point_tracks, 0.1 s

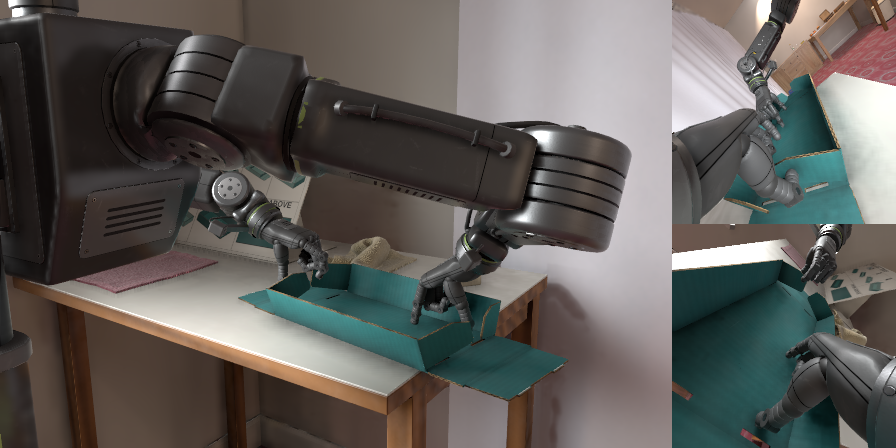R 154 151 892, 2 98 20, -70 -13 70, 56, tips 13 -7 103, 13 87 105, 5 37 62, -8 34 55, -18 33 50. L -47 97 982, 31 95 2, -81 25 53, 29, tips 13 -11 91, 13 -68 92, 5 -37 63, -8 -34 56, -18 -33 50. Base. Camera 1082, -1 -98 -20
0: (440.4, 246.3, 0.868)
1: (461.0, 331.7, 0.866)
2: (418.7, 319.0, 0.919)
3: (0.013, -0.007, 0.103)
4: (0.013, 0.087, 0.105)
5: (0.005, 0.037, 0.062)
6: (-0.008, 0.034, 0.055)
7: (-0.018, 0.033, 0.050)
10: (283.4, 212.2, 0.980)
11: (294.6, 285.3, 0.995)
12: (318.1, 279.4, 0.970)
13: (0.013, -0.011, 0.091)
14: (0.013, -0.068, 0.092)
15: (0.005, -0.037, 0.063)
16: (-0.008, -0.034, 0.056)
17: (-0.018, -0.033, 0.050)
base: (0.000, 0.000, 0.000)

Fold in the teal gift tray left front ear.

0: (440.1, 249.8, 0.869)
1: (457.7, 333.9, 0.870)
2: (423.5, 324.2, 0.913)
3: (0.014, -0.007, 0.103)
4: (0.014, 0.075, 0.107)
5: (0.005, 0.037, 0.061)
10: (291.4, 215.1, 0.964)
11: (302.1, 289.6, 0.977)
12: (324.6, 284.4, 0.949)
13: (0.012, -0.012, 0.091)
14: (0.013, -0.067, 0.092)
15: (0.005, -0.037, 0.062)
17: (-0.017, -0.033, 0.050)
